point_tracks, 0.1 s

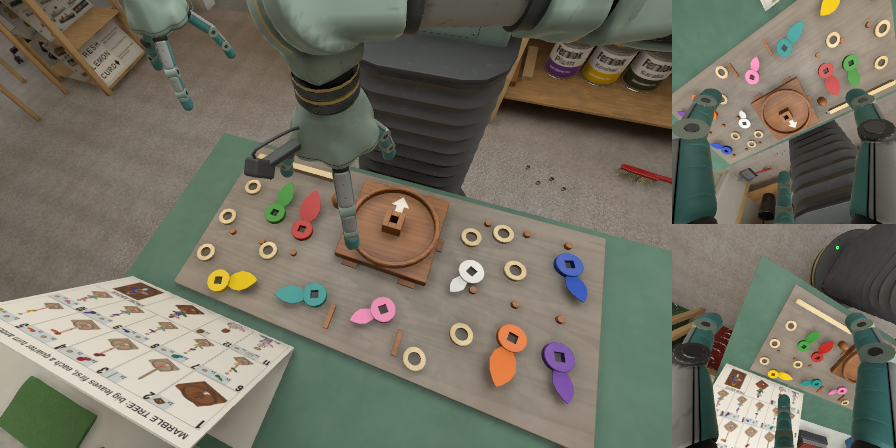R -268 -282 607, 9 46 88, 91 31 -26, 142, tips 0 -82 147, 71 41 147, -71 41 147. L 8 -52 435, 10 46 88, -92 -29 25, 142, tips 0 82 147, 71 -41 147, -71 -41 147. Base. Camera 684, -10 -46 -88
0: (151.7, 2.1, 0.501)
1: (155.9, 62.5, 0.628)
2: (226.1, 79.2, 0.586)
3: (0.000, -0.082, 0.147)
4: (0.071, 0.041, 0.147)
5: (-0.071, 0.041, 0.147)
10: (330.8, 115.7, 0.329)
11: (286.7, 168.4, 0.455)
12: (400.5, 200.2, 0.414)
13: (0.000, 0.082, 0.147)
14: (0.071, -0.041, 0.147)
15: (-0.071, -0.041, 0.147)
base: (0.000, 0.000, 0.000)

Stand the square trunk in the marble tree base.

0: (146.4, -0.5, 0.525)
1: (153.1, 56.8, 0.654)
2: (217.4, 75.6, 0.608)
10: (330.2, 115.2, 0.329)
11: (286.3, 168.1, 0.455)
12: (400.1, 199.8, 0.414)
